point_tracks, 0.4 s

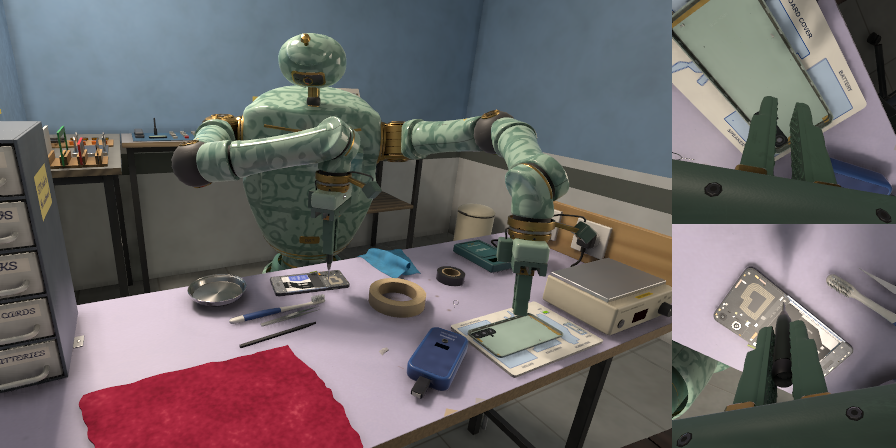R -12 45 821, -5 94 32, -31 29 -90, 11. L 312 138 687, -2 98 22, -32 20 -92, 12. Base. Camera 419, 5 -94 -34
0: (331.9, 187.4, 0.782)
1: (331.3, 242.5, 0.835)
2: (326.3, 247.8, 0.807)
10: (527.9, 236.0, 0.660)
11: (520.0, 308.4, 0.672)
12: (518.2, 301.1, 0.702)
base: (0.000, 0.000, 0.000)

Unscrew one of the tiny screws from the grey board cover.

0: (331.1, 189.8, 0.784)
1: (329.7, 245.6, 0.832)
2: (326.5, 249.0, 0.813)
10: (527.9, 236.0, 0.661)
11: (520.0, 308.4, 0.672)
12: (518.2, 301.1, 0.702)
